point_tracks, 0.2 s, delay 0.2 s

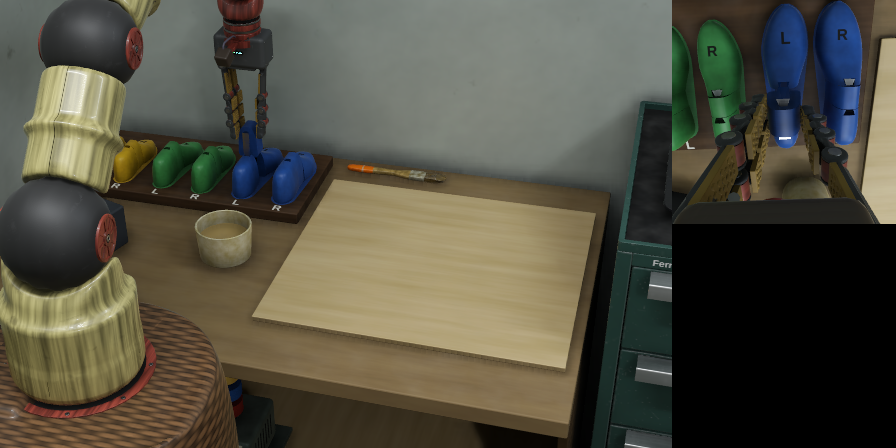R -155 -177 1998, 2 84 54, 96 14 -26, 30. Base. Camera 1822, -2 -85 -53
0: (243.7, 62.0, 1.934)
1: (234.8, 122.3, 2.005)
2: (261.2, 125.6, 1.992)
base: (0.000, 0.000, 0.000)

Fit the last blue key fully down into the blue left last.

0: (244.5, 67.5, 1.941)
1: (243.4, 128.5, 2.007)
2: (253.9, 129.8, 2.002)
